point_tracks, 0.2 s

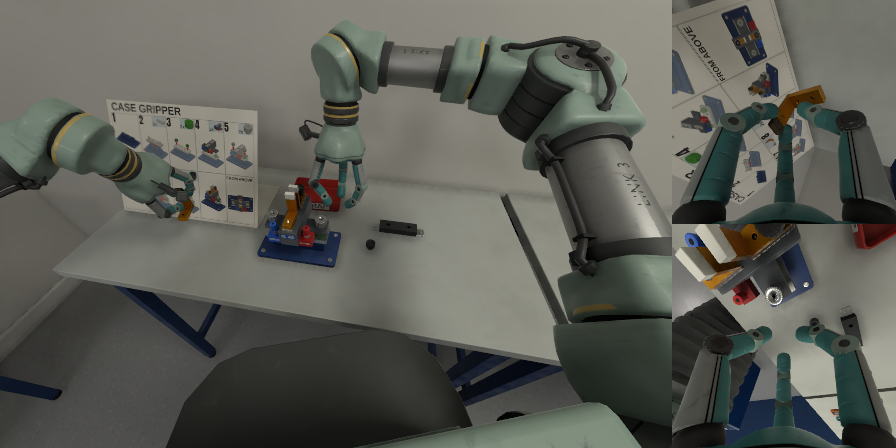R 7 -56 507, -1 80 59, 94 -20 29, 33, tips 0 -24 147, 21 12 147, -21 12 147. L -358 -65 553, -3 21 98, 5 98 -20, 24, tips 0 26 147, 16 -7 148, -16 -7 148. Base. Camera 504, 0 -69 -72
0: (339.5, 138.0, 0.435)
1: (326.4, 198.5, 0.499)
2: (349.9, 194.2, 0.514)
3: (0.000, -0.024, 0.147)
4: (0.021, 0.012, 0.147)
5: (-0.021, 0.012, 0.147)
10: (137.4, 172.8, 0.436)
11: (177.0, 203.6, 0.549)
12: (178.6, 185.0, 0.558)
13: (0.000, 0.026, 0.147)
14: (0.016, -0.007, 0.148)
15: (-0.016, -0.007, 0.148)
base: (0.000, 0.000, 0.000)

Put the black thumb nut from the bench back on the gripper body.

0: (353.4, 151.4, 0.448)
1: (338.1, 204.8, 0.524)
2: (362.2, 204.6, 0.525)
3: (0.000, -0.025, 0.147)
10: (137.6, 172.6, 0.436)
11: (177.4, 200.4, 0.550)
12: (178.5, 187.9, 0.556)
14: (0.008, -0.006, 0.145)
15: (-0.008, -0.006, 0.145)
